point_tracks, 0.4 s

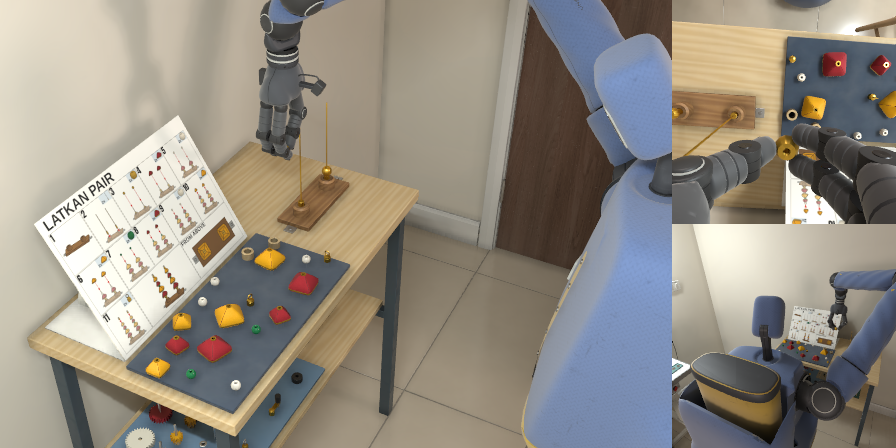R -101 -157 1753, -1 81 59, -46 52 -72, 12, tips 0 -18 177, 15 16 178, -15 15 178. Base. Camera 1945, 1 -80 -60
0: (282.4, 89.0, 1.683)
1: (287.7, 139.9, 1.765)
2: (279.8, 147.2, 1.742)
3: (0.000, -0.018, 0.177)
4: (0.015, 0.016, 0.178)
5: (-0.015, 0.015, 0.178)
base: (0.000, 0.000, 0.000)

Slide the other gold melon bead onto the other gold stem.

0: (292.3, 57.3, 1.736)
1: (296.0, 109.2, 1.815)
2: (291.1, 113.5, 1.801)
3: (0.000, -0.012, 0.174)
4: (0.015, 0.012, 0.177)
5: (-0.015, 0.010, 0.176)
